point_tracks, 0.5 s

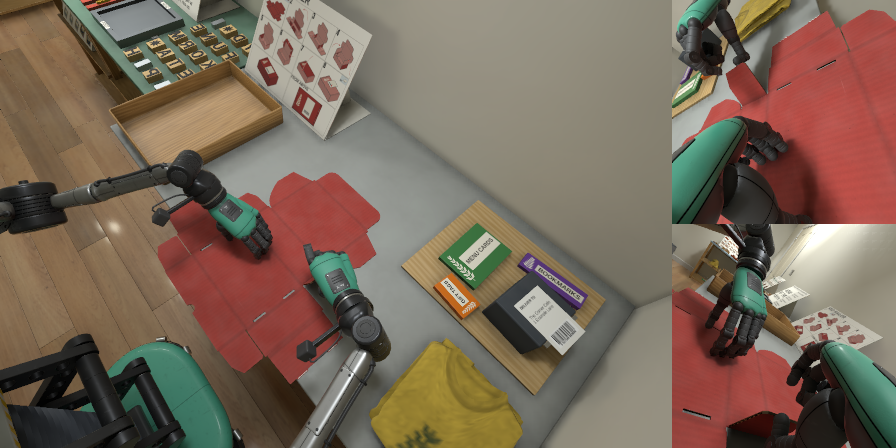R -45 98 720, -26 4 96, -35 -93 -6, 18, tips 16 25 104, 17 72 107, 6 44 75, -10 40 66, -22 39 60. L -215 49 801, -3 52 85, -87 -43 23, 70, tips 15 -4 125, 22 -90 125, 4 -88 125, -12 -90 122, -28 -92 108. Base. Camera 734, 4 -52 -85
0: (327.3, 275.5, 0.605)
1: (316.9, 277.8, 0.721)
2: (310.4, 261.0, 0.719)
3: (0.016, 0.025, 0.104)
4: (0.017, 0.072, 0.107)
5: (0.006, 0.044, 0.075)
6: (-0.010, 0.040, 0.066)
7: (-0.022, 0.039, 0.060)
10: (231.4, 216.7, 0.698)
11: (227.5, 235.6, 0.811)
12: (258.7, 252.8, 0.791)
13: (0.015, -0.004, 0.125)
14: (0.022, -0.090, 0.125)
15: (0.004, -0.088, 0.125)
16: (-0.012, -0.090, 0.122)
17: (-0.028, -0.092, 0.108)
base: (0.000, 0.000, 0.000)

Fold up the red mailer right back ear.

0: (313.8, 261.4, 0.634)
1: (304.5, 263.0, 0.751)
2: (297.9, 245.5, 0.746)
3: (0.018, 0.022, 0.108)
10: (233.5, 220.4, 0.712)
11: (228.4, 238.5, 0.825)
12: (259.5, 256.0, 0.804)
13: (0.015, -0.007, 0.125)
14: (0.021, -0.089, 0.125)
15: (0.003, -0.098, 0.126)
17: (-0.027, -0.092, 0.108)
